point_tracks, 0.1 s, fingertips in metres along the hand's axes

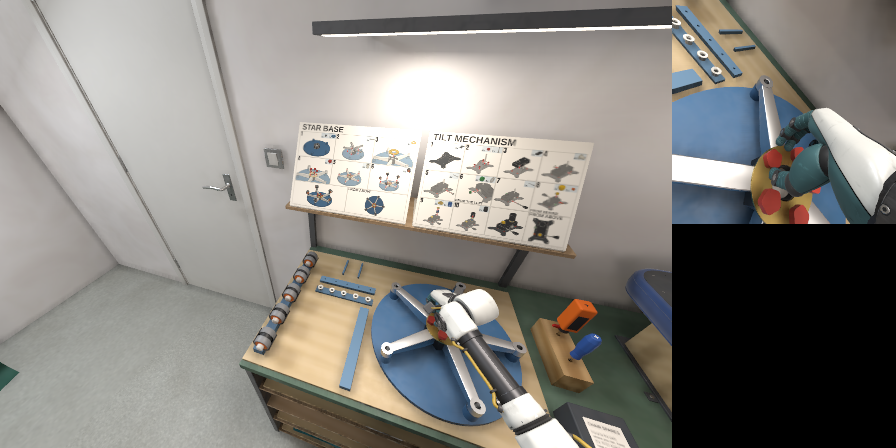R 317 297 761, 0 81 58, -2 -58 81, 31, tips 15 24 124, 24 70 126, 6 70 125, -10 40 66, -21 39 60. Base. Head -13 35. Camera 817, 0 -82 -58
0: (443.2, 291.1, 0.692)
1: (436.0, 322.5, 0.741)
2: (430.3, 308.3, 0.782)
3 thumb: (0.015, 0.024, 0.124)
4 index: (0.024, 0.070, 0.126)
5 middle: (0.006, 0.070, 0.125)
6 ring: (-0.010, 0.040, 0.066)
7 little: (-0.021, 0.039, 0.060)
base: (0.000, 0.000, 0.000)
head: (-0.222, 0.614)

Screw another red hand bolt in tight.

0: (443.0, 291.8, 0.693)
1: (435.8, 323.0, 0.742)
2: (430.2, 308.8, 0.784)
4 index: (0.024, 0.070, 0.125)
base: (0.000, 0.000, -0.001)
